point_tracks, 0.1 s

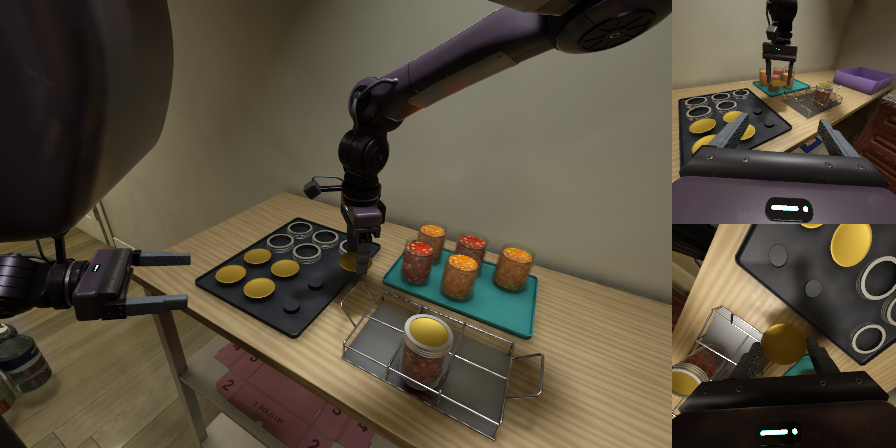R 40 64 629, -3 88 47, -20 -47 86, 66. L -242 85 500, 92 2 39, 33 46 -82, 100. Base. Camera 476, 3 -88 -48
0: (359.4, 199.8, 0.573)
1: (361.4, 268.6, 0.592)
2: (350.2, 244.3, 0.666)
10: (85.9, 281.7, 0.454)
11: (177.2, 303.4, 0.450)
12: (182.1, 256.6, 0.550)
base: (0.000, 0.000, 0.000)

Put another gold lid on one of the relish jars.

0: (392.4, 192.4, 0.581)
1: (392.6, 260.3, 0.601)
2: (379.6, 237.6, 0.674)
10: (86.0, 281.6, 0.454)
11: (177.3, 303.2, 0.451)
12: (182.2, 256.5, 0.550)
